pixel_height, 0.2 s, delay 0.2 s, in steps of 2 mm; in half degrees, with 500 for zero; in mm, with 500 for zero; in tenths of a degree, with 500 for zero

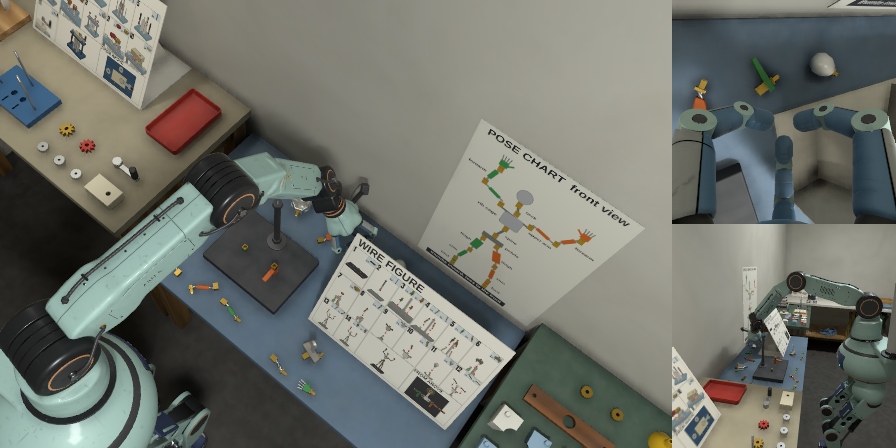R 191 1440 669, 48 87 -13, 21 -26 -94, 21, tips 0 -19 133, 16 9 132, -16 9 133. Base. Camera 2192, 8 89 44, 100 -9 0

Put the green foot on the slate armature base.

R361237369500500500500t500500500i499500500m500500500 B500500500
